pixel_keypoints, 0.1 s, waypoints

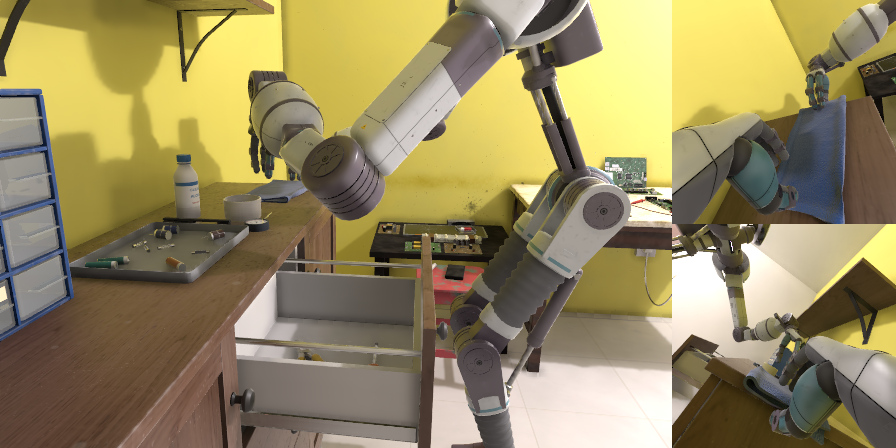R -119 -138 1638, -15 79 -59, -14 -61 -78, 42, tips 22 26 153, 30 88 155, 6 88 154. L -194 -152 1376, -3 95 33, 39 31 -87, 44, tips 21 -26 153, 30 -90 154, 6 -90 154. Camera 520, -1 -97 -26

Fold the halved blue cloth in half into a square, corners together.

R469395500465442499462426504t500505500i500493500m500493500 L428350500t500502500i500499500m500499500
